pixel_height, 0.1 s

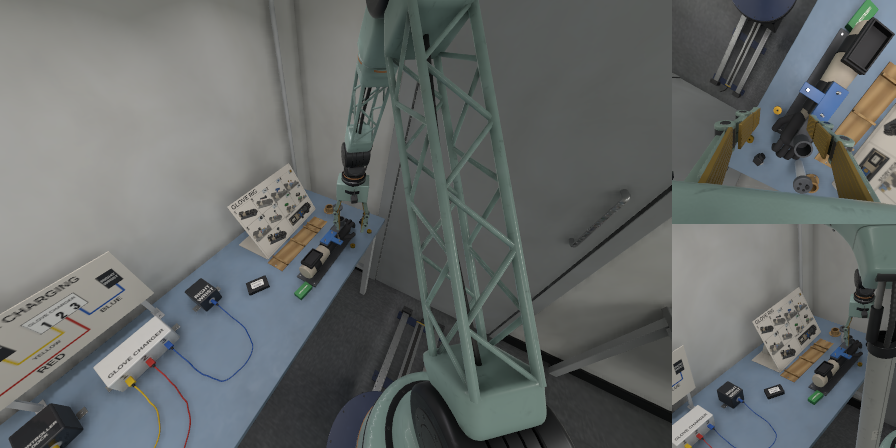R 64 694 715, 0 100 0, -99 0 13, 94. Base. Head -14 44. Camera 857, 0 69 72, 100 0 0

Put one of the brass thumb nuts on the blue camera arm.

R352225160501462500500 B500500500
